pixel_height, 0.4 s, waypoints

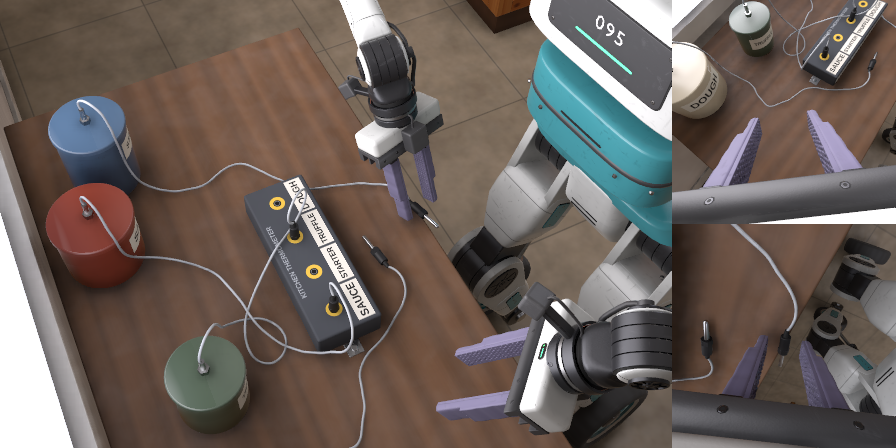R 116 1086 773, 23 94 -26, 76 -1 65, 42. L 133 906 391, -54 81 22, 37 0 93, 60. Camera 1110, -1 83 56, 100 1 0

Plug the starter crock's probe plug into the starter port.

R415204016500500500500 L459382204
